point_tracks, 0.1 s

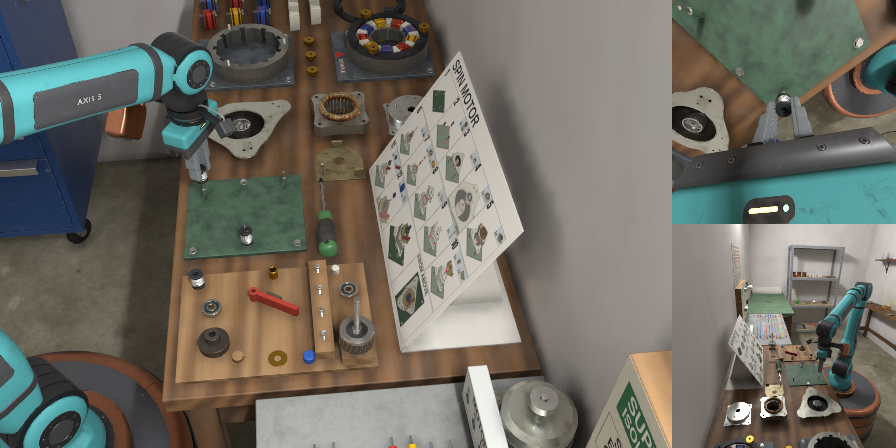R -245 -99 1365, 1 69 72, -39 67 -63, 20. Camera 1801, -1 -69 -73
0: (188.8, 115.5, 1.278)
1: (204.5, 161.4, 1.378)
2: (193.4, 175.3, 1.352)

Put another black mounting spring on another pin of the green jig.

0: (189.2, 116.8, 1.280)
1: (204.0, 163.6, 1.377)
2: (194.6, 175.3, 1.356)
